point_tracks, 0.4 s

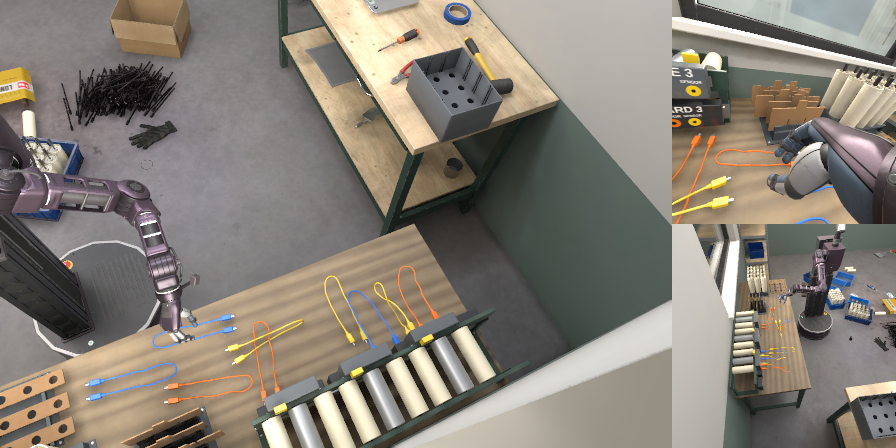R -385 284 1298, 37 55 75, -26 84 -49, 21, tips 13 22 104, 20 56 106, 5 56 105, -9 34 56, -18 32 50. Base. Camera 2232, 8 -48 -87
0: (162.4, 311.0, 1.208)
1: (193.9, 322.3, 1.308)
2: (187.7, 336.9, 1.288)
3: (0.013, 0.022, 0.104)
4: (0.020, 0.056, 0.106)
5: (0.005, 0.056, 0.105)
6: (-0.009, 0.034, 0.056)
7: (-0.018, 0.032, 0.050)
base: (0.000, 0.000, 0.000)

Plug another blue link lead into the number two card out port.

0: (178.6, 307.5, 1.228)
1: (208.3, 317.2, 1.331)
2: (203.7, 331.8, 1.311)
3: (0.012, 0.022, 0.104)
6: (-0.009, 0.033, 0.056)
7: (-0.018, 0.033, 0.050)
